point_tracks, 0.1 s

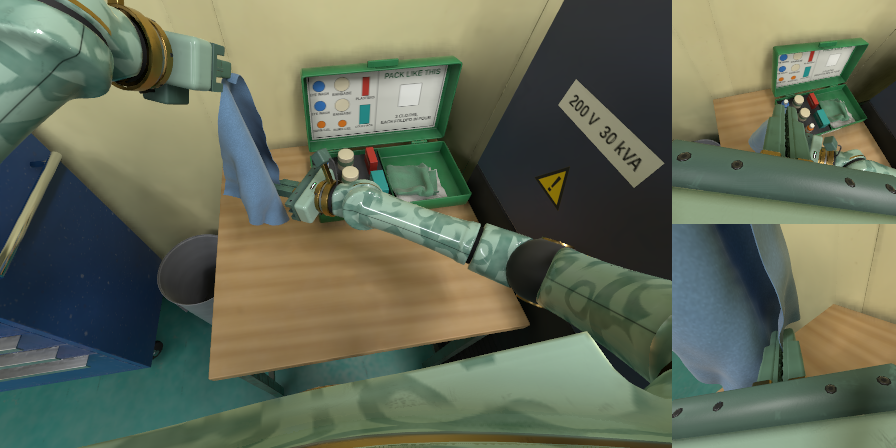R -130 -81 647, -86 -22 45, 45 -74 49, 2. L -158 -210 412, 25 -34 91, 95 27 -16, 2. Base. Head -11 56. Camera 687, 0 -56 -83
0: (321.6, 195.0, 0.593)
1: (270.9, 188.4, 0.641)
2: (276.6, 181.4, 0.652)
10: (146.0, 53.0, 0.304)
11: (225.1, 69.0, 0.411)
12: (210.8, 65.9, 0.414)
base: (0.000, 0.000, 0.000)
head: (-0.199, 0.980)

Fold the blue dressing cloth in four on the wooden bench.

0: (326.3, 191.9, 0.576)
1: (275.3, 188.6, 0.631)
2: (281.4, 180.3, 0.642)
10: (143.0, 55.3, 0.304)
11: (224.2, 75.1, 0.412)
12: (208.6, 70.3, 0.416)
head: (-0.198, 0.980)
